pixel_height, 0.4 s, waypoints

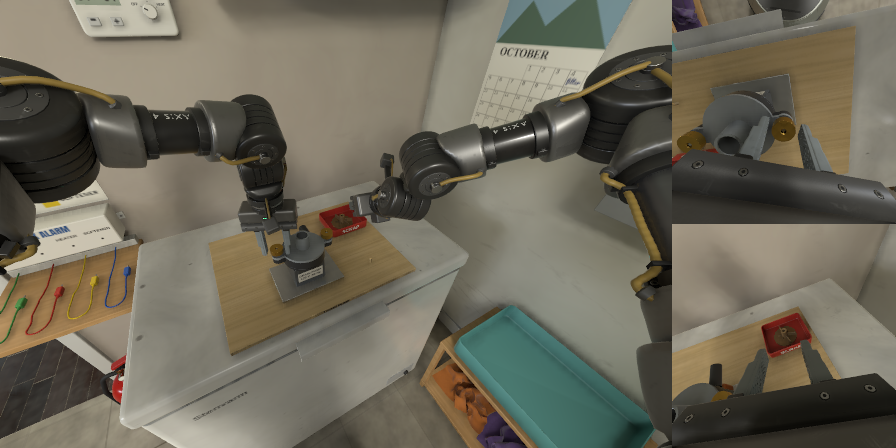R 70 368 545, -25 57 78, 95 0 30, 46. L -137 408 420, 0 100 0, -100 0 -8, 41. Base. Camera 548, 0 62 78, 100 0 0

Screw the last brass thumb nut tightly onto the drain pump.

R362203180 L275248140500500500460
